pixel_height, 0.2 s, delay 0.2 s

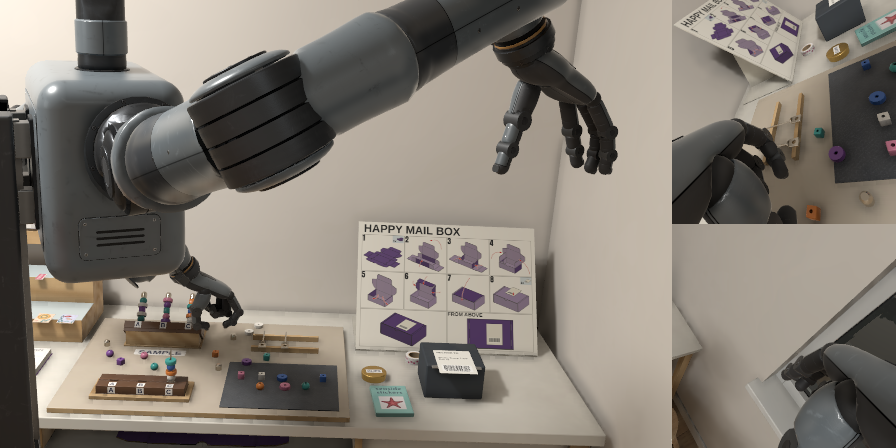R 252 175 893, 0 100 0, 92 0 40, 96, tips 17 -13 122, 29 106 123, 6 107 125, -18 107 121. L -225 703 1549, 1 100 0, -85 1 -52, 14, tips 17 -25 108, 26 -68 109, 6 -44 75, -13 -40 66. Base. Camera 782, 1 28 96, 100 -5 0

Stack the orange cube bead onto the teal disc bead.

R544160607t500500500 L215344039500530499501t500500500i500499500m500500500r500500500 B500500500
